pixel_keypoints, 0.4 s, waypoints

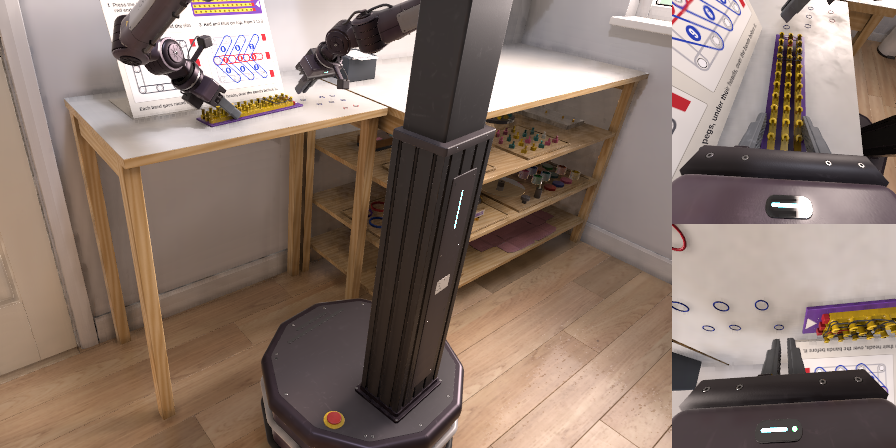R -92 -368 1362, -52 37 77, -71 32 -63, 9. L -260 -274 1211, 47 35 81, 71 40 -58, 50. Base. Camera 1216, 7 -86 -51

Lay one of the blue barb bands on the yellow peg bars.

R489258507469298504459298499 L358293503400342504386332501 B500500500
